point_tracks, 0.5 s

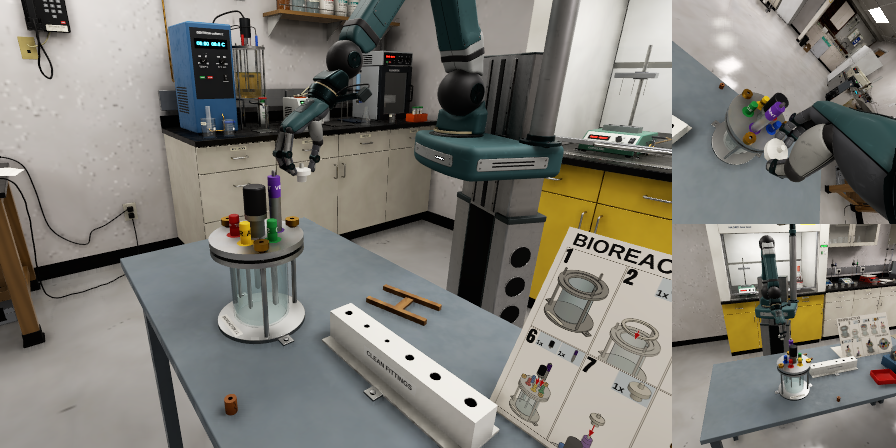R -72 -118 824, -1 93 36, -84 18 -50, 30, tips 15 24 124, 24 69 125, 6 68 125. Base. Camera 478, 1 -94 -35
0: (299.0, 105.6, 0.781)
1: (310.9, 164.5, 0.836)
2: (289.5, 167.2, 0.811)
3: (0.015, 0.024, 0.124)
4: (0.024, 0.069, 0.125)
5: (0.006, 0.068, 0.125)
base: (0.000, 0.000, 0.000)

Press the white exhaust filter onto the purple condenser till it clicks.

0: (270.1, 64.6, 0.692)
1: (281.7, 133.8, 0.745)
2: (264.7, 135.3, 0.725)
3: (0.017, 0.053, 0.114)
4: (0.022, 0.054, 0.121)
5: (0.006, 0.055, 0.120)
